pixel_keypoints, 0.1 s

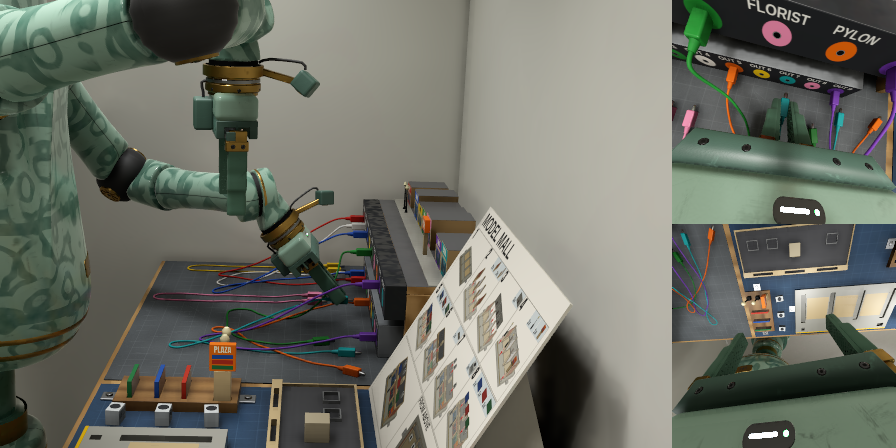R -123 -35 1194, -4 97 23, 18 23 -96, 110. L 1 112 1622, 62 76 20, 3 24 -97, 11. Base. Camera 539, 3 -97 -23

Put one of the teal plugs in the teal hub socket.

R397301500 L455524500502610503501605497 B500500500
